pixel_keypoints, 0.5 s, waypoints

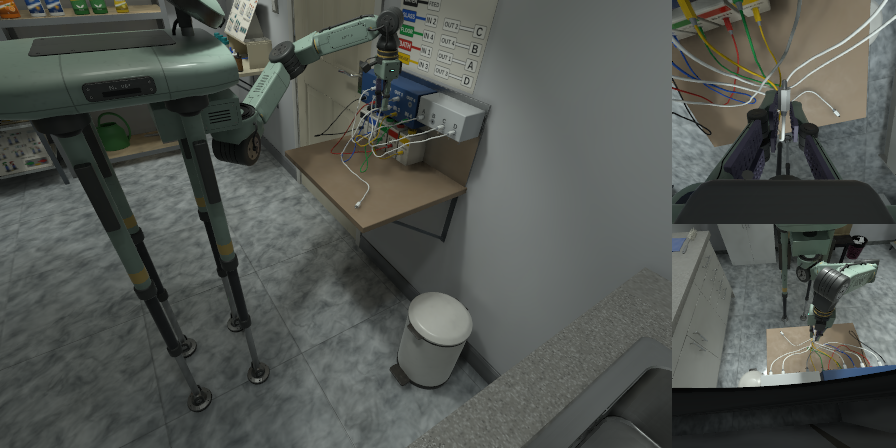R 160 -406 1160, 1 76 65, 29 62 -73, 13. Base. Camera 1495, 2 -78 -63

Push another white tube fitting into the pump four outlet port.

R564265562559316554563319563 B500500500
